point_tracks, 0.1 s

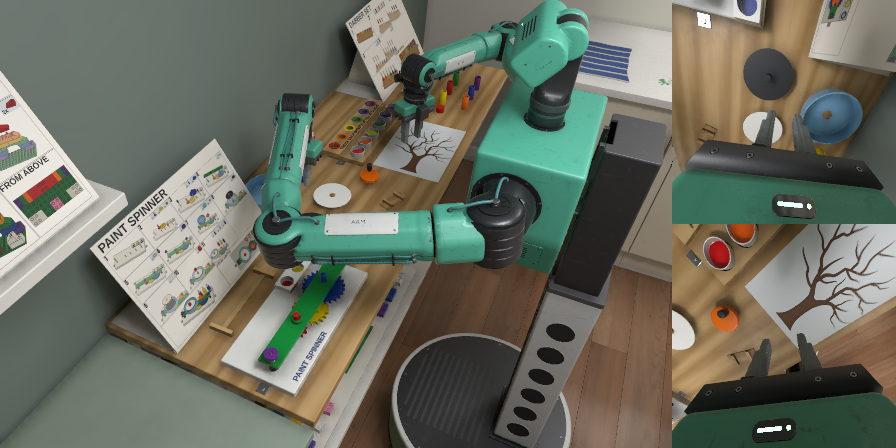R 218 -256 1634, 0 73 68, 81 -40 44, 38. L -92 -117 1463, 0 74 68, -91 -28 31, 25. Base. Camera 1050, 0 -73 -68
0: (414.1, 98.3, 1.553)
1: (402.4, 138.3, 1.622)
2: (417.4, 131.6, 1.647)
10: (297.4, 139.2, 1.382)
11: (291.9, 175.7, 1.470)
12: (307.5, 180.1, 1.456)
base: (0.000, 0.000, 0.000)

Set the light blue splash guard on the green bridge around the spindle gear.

0: (414.5, 97.1, 1.557)
1: (403.0, 136.9, 1.626)
2: (418.0, 130.2, 1.651)
10: (289.3, 130.4, 1.419)
11: (283.9, 166.9, 1.506)
12: (299.9, 170.0, 1.496)
